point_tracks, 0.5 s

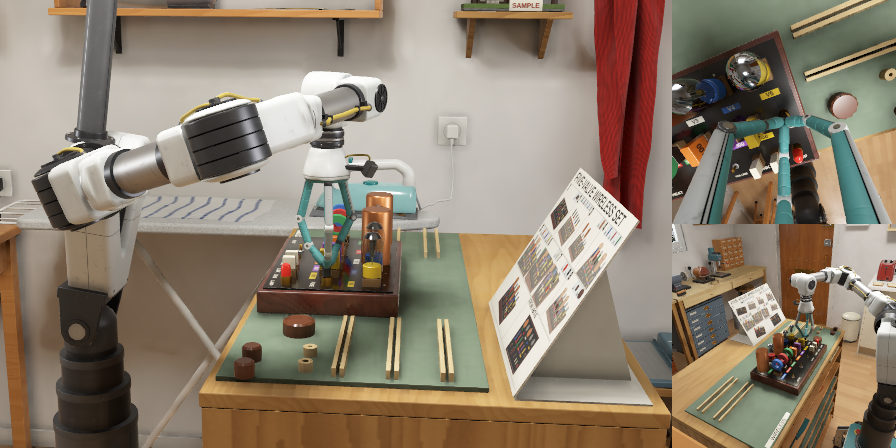R -17 63 1566, -1 97 24, -82 13 -56, 2, tips 0 -7 200, 7 4 200, -5 3 199. Base. Camera 527, 1 -97 -23
0: (325.6, 192.4, 1.537)
1: (330.2, 257.8, 1.572)
2: (320.1, 259.7, 1.559)
3: (0.000, -0.007, 0.200)
4: (0.007, 0.004, 0.200)
5: (-0.005, 0.003, 0.199)
base: (0.000, 0.000, 0.000)

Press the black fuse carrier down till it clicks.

0: (326.4, 202.2, 1.541)
1: (330.2, 267.5, 1.575)
2: (320.9, 269.2, 1.563)
3: (0.000, -0.004, 0.197)
4: (0.003, 0.003, 0.197)
5: (-0.006, 0.003, 0.200)
